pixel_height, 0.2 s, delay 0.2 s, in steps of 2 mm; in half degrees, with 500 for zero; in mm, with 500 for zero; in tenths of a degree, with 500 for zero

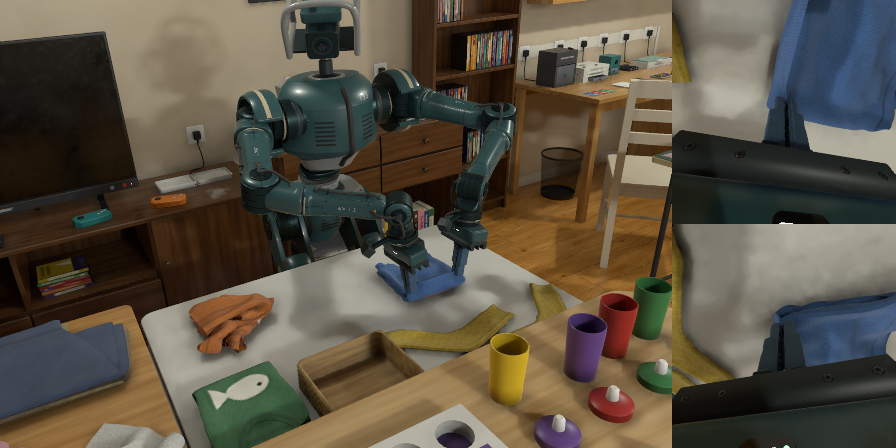R 134 692 1115, 13 99 8, -48 0 88, 4. L 257 690 1180, -13 99 -8, -47 1 88, 2. Base. Camera 1496, -2 42 91, 100 6 0

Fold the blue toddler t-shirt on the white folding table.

R411291396500500499497 L459274396500500500498 B500500500
